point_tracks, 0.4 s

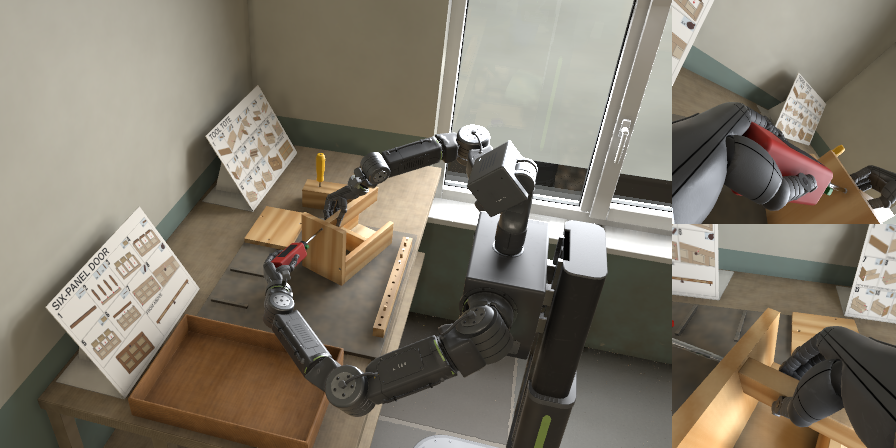R -9 -5 1949, -18 98 11, -83 -21 52, 12, tips 5 26 104, 16 50 105, 2 52 105, -11 51 102, -25 50 92. L -126 88 1797, 54 -47 70, 84 31 -44, 33, tips 22 -17 104, 15 -65 105, 1 -60 105, -11 -56 101, -23 -59 92. Base. Camera 2134, 2 -81 -58
0: (339.5, 180.3, 1.936)
1: (336.5, 222.3, 1.941)
2: (327.4, 220.0, 1.958)
3: (0.005, 0.026, 0.104)
4: (0.016, 0.050, 0.105)
5: (0.002, 0.052, 0.105)
6: (-0.011, 0.051, 0.102)
7: (-0.025, 0.050, 0.092)
10: (259.8, 280.0, 1.714)
11: (295.9, 259.5, 1.785)
12: (279.7, 252.8, 1.809)
13: (0.022, -0.017, 0.104)
14: (0.015, -0.065, 0.105)
15: (0.001, -0.060, 0.105)
16: (-0.011, -0.056, 0.101)
17: (-0.023, -0.059, 0.092)
base: (0.000, 0.000, 0.000)

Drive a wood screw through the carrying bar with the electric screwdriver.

0: (338.2, 182.1, 1.932)
1: (334.0, 224.0, 1.938)
2: (328.1, 222.5, 1.949)
3: (0.021, 0.075, 0.069)
4: (0.017, 0.025, 0.092)
5: (0.004, 0.037, 0.098)
6: (-0.010, 0.044, 0.099)
7: (-0.023, 0.046, 0.091)
10: (264.6, 276.5, 1.725)
11: (298.5, 254.9, 1.797)
12: (287.0, 249.7, 1.814)
13: (0.020, -0.064, 0.077)
14: (0.017, -0.035, 0.095)
15: (0.004, -0.043, 0.099)
16: (-0.010, -0.052, 0.100)
